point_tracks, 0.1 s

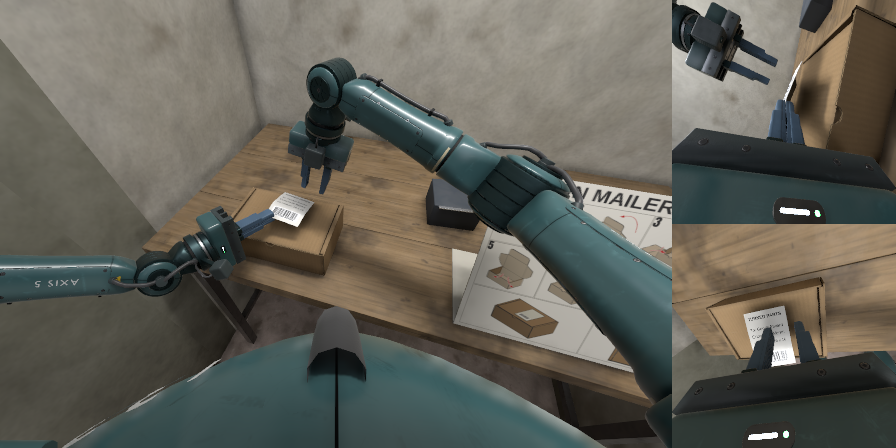R -47 -85 549, -20 62 76, 94 34 -4, 30. L -142 -15 526, 72 -46 52, -2 73 68, 0. Base. Head 0 48. Camera 510, 0 -67 -74
0: (322.0, 134.0, 0.457)
1: (302.4, 179.5, 0.550)
2: (324.1, 187.2, 0.548)
10: (209.3, 244.9, 0.464)
11: (267.0, 219.3, 0.533)
12: (265.4, 212.0, 0.520)
base: (0.000, 0.000, 0.000)
head: (0.002, 0.837)

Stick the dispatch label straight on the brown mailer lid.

0: (310.8, 141.4, 0.474)
1: (295.9, 185.8, 0.567)
2: (317.0, 192.5, 0.563)
10: (211.3, 249.1, 0.475)
11: (267.5, 223.7, 0.545)
12: (266.0, 216.6, 0.531)
head: (0.000, 0.837)
